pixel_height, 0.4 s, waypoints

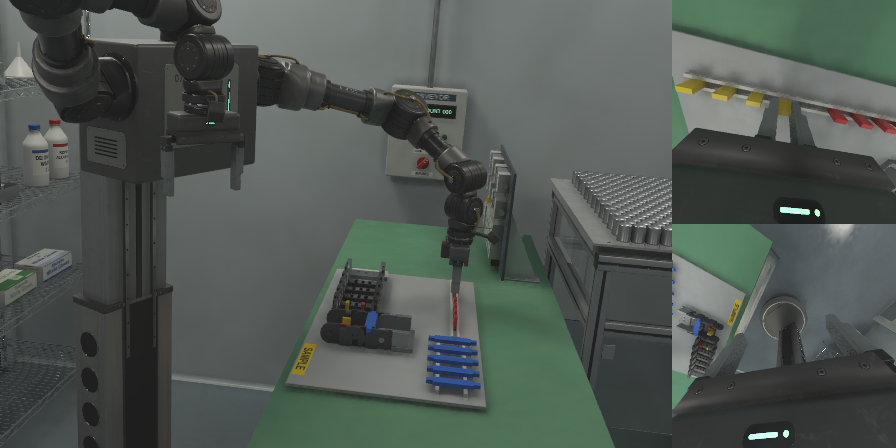R -204 279 1242, 0 100 0, -81 0 -58, 110. L 343 639 1844, 0 100 0, -14 0 -99, 17. Base. Camera 687, 2 26 97, 100 -6 0

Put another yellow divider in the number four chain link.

R202184408 L449262114500500500483
